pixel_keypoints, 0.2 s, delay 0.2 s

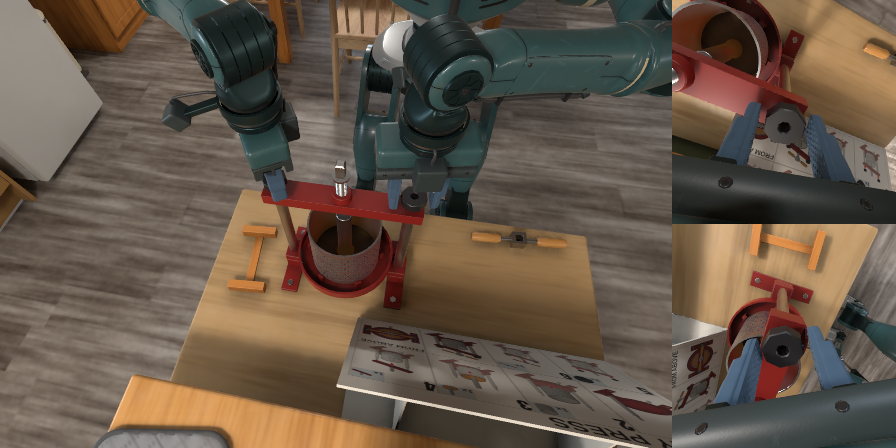R -87 -65 536, 4 49 87, -34 -81 47, 43. L 105 -35 511, 4 50 87, 100 -2 -4, 43. Base. Camera 1472, -4 -50 -86

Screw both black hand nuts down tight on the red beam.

R419336500459438517418423483 L591367499589437524564484475 B500500500
